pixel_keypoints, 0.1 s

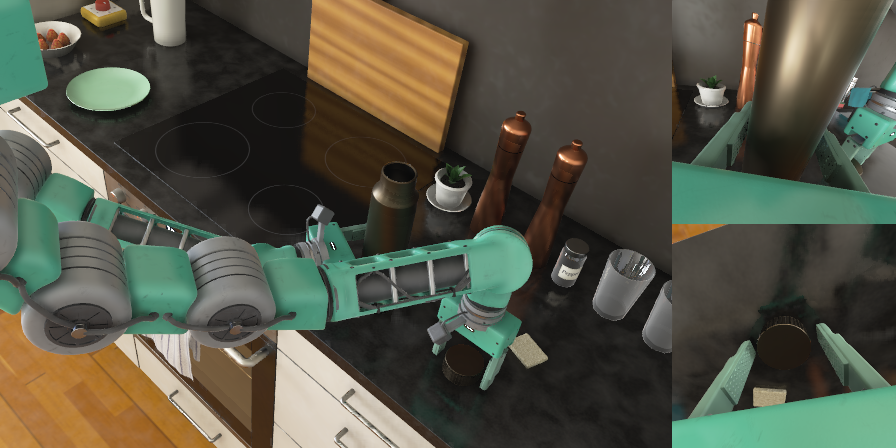R 203 225 1099, -8 73 68, -73 -51 46, 82. L 100 33 1126, 94 -17 29, 33 65 -68, 70. Base. Camera 906, 8 -73 -67

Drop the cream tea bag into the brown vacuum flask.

R646620480657721482602667480 L491549500569554503550505498 B500500500
